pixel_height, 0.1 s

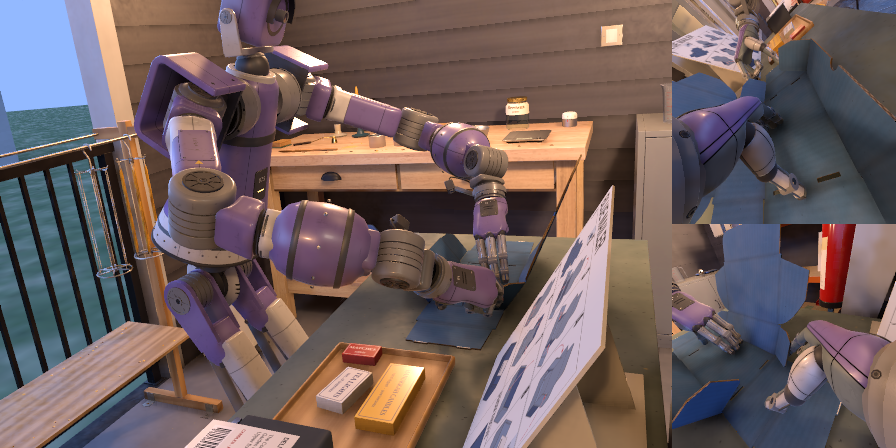R 175 427 909, 7 75 66, 99 0 -12, 50, tips 15 3 125, 14 91 125, 6 44 74, -10 40 66. L 261 454 1110, 11 99 -7, 28 4 96, 96, tips 15 11 122, 21 -106 124, 4 -107 125, -13 -107 122. Base. Camera 468, -3 28 96, 99 11 0

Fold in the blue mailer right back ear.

R464291051500486500499t500500500i501500500m500500500r500500499 L490274000505500501492t501500500i500499500m502511503 B500500500
